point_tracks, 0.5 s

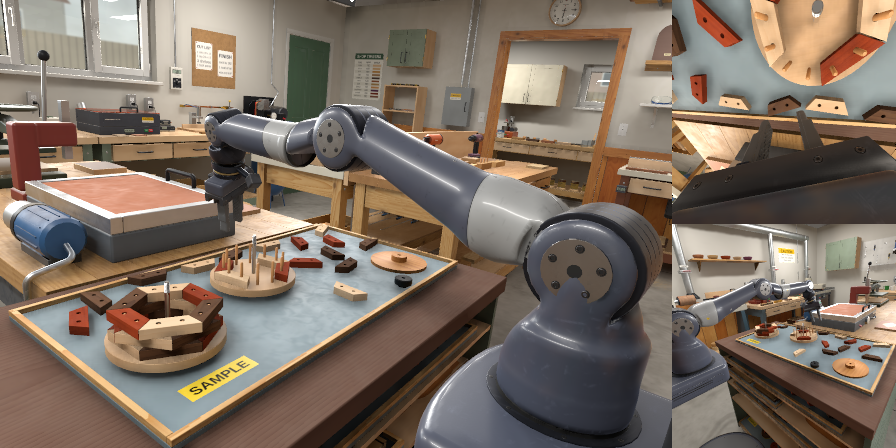R -239 -7 1035, -8 84 54, -42 46 -78, 38. Base. Camera 1286, 7 -96 -27
0: (228.0, 172.8, 0.970)
1: (238.0, 214.4, 1.057)
2: (222.8, 226.0, 1.012)
base: (0.000, 0.000, 0.000)

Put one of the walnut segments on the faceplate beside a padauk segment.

0: (230.0, 185.2, 0.997)
1: (245.7, 225.2, 1.081)
2: (221.2, 229.5, 1.062)
